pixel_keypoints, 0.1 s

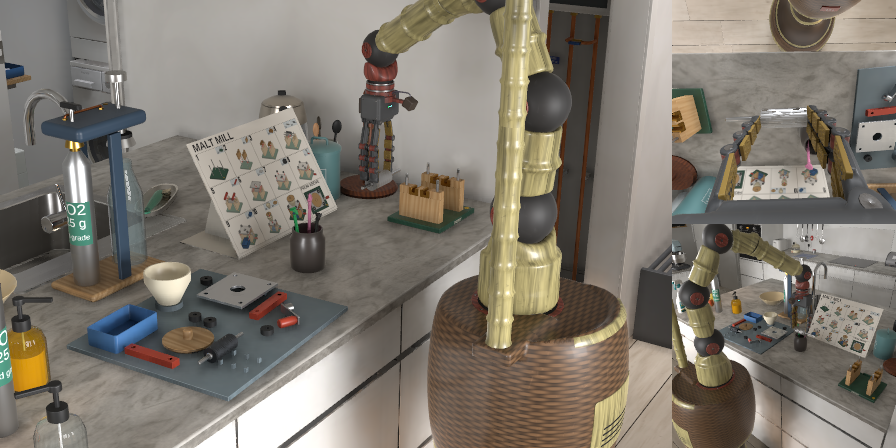R 98 -127 2372, 0 94 35, -54 29 -79, 69. Base. Camera 990, 0 -93 -36

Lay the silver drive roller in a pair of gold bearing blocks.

R555331524563398523545412526 B500500500
